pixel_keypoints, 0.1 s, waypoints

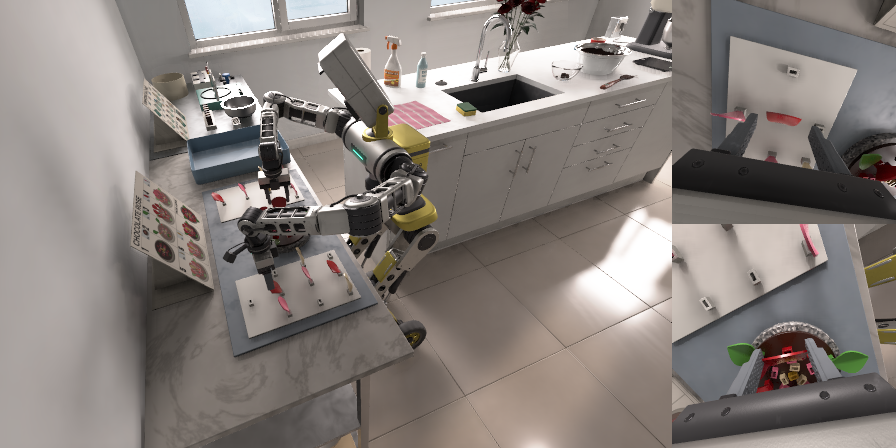R -217 -93 1344, 5 73 68, 99 -15 8, 58. L -203 154 1046, 5 76 65, -37 -58 72, 72. Base. Camera 895, -5 -76 -65

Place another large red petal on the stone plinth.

R437424502433465502450461501 L424534504427563503436595504 B500500500
